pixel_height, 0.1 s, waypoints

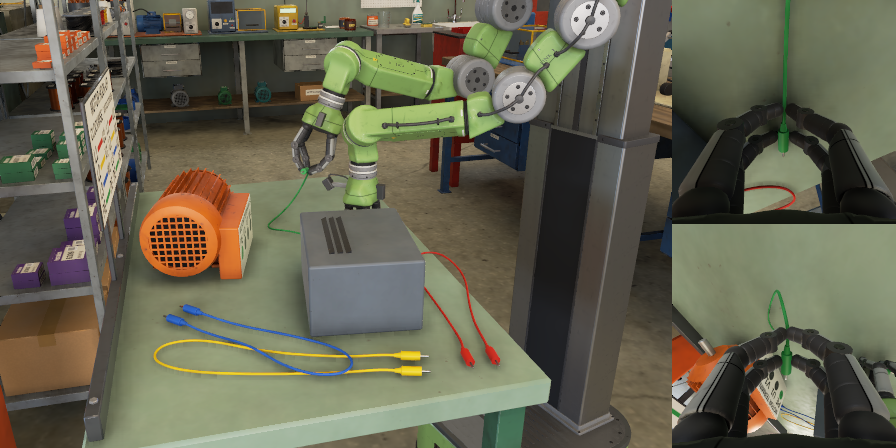R -72 418 1407, -35 93 -9, 92 33 -23, 0, tips 18 -3 147, 18 10 147, -18 15 146, -18 -10 146. L 51 543 1256, -1 100 1, 40 0 92, 1, tips 18 9 147, 18 -9 147, -18 -15 146, -18 14 146. Base. Camera 558, 0 37 93, 100 1 0

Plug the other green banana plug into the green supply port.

R306165140500500500500t500509495i500485493m500488495r500510496 L362242010500500499499t500495500i500507499m500502500r500498500 B500500500
